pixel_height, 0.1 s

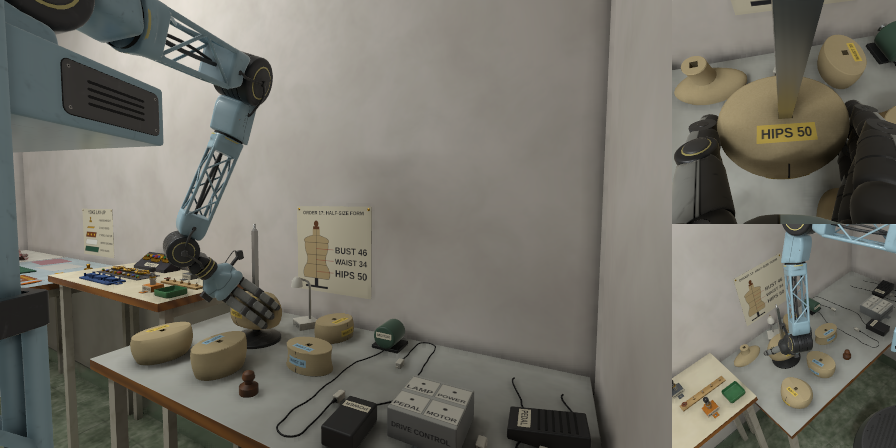R -252 312 1047, 54 70 47, 65 1 -76, 152, tips 0 -97 173, 30 88 179, 0 95 176, -30 89 178. Camera 415, 0 6 100, 100 0 0

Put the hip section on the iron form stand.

R251306103499500500500t500500499i500502500m500501500r500501500
